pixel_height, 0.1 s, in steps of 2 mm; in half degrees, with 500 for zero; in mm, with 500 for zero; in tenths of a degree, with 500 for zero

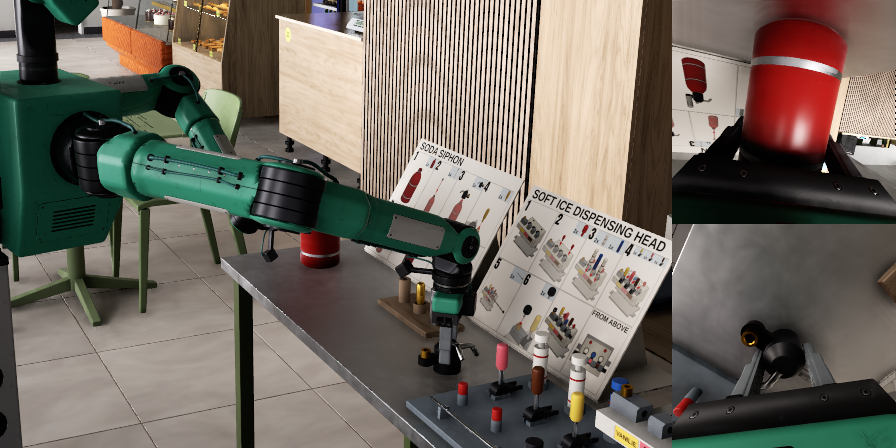R 211 787 1758, -1 100 0, 26 0 96, 49. L -21 722 2335, 76 26 59, -61 -1 79, 89. Base. Camera 1624, 0 30 95, 100 -1 0

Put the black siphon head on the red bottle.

R447341427500500500490 L323220451500500500490 B500500500
